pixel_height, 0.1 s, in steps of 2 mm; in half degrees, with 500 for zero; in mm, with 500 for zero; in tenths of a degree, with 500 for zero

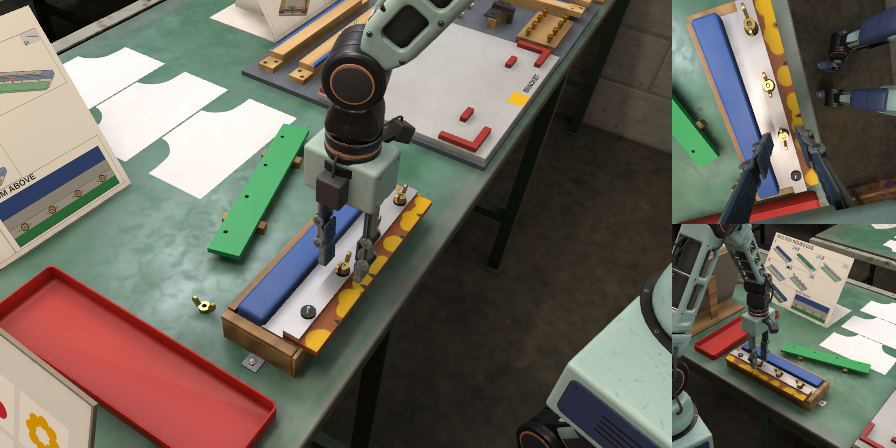R 43 606 552, 1 100 -1, 85 -1 -53, 40. Base. Camera 1520, 4 70 71, 100 -5 0

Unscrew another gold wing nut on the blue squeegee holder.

R343257456500500500500 B500500500
